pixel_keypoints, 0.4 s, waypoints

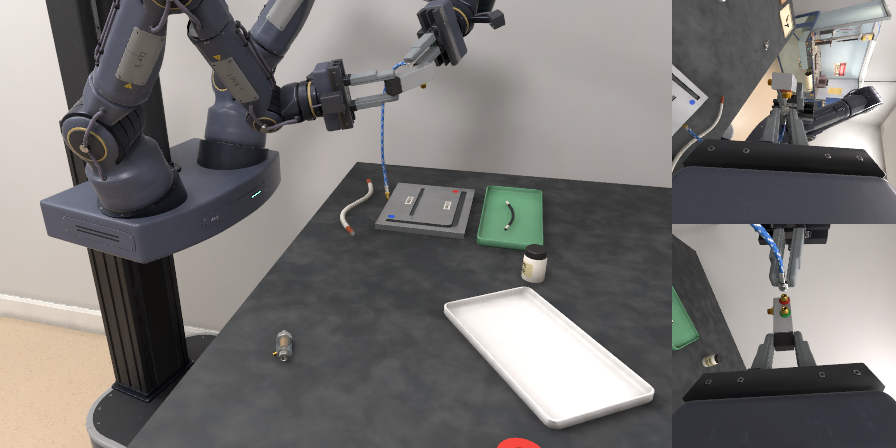R 91 -234 1013, 96 -12 -23, -23 -83 -51, 28. L 139 -289 1068, -61 67 -42, -42 -72 -55, 12. Camera 504, -2 -90 -43

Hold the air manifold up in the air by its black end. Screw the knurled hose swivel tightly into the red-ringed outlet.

R485311500554301493552284506 L614205496575250500579265494
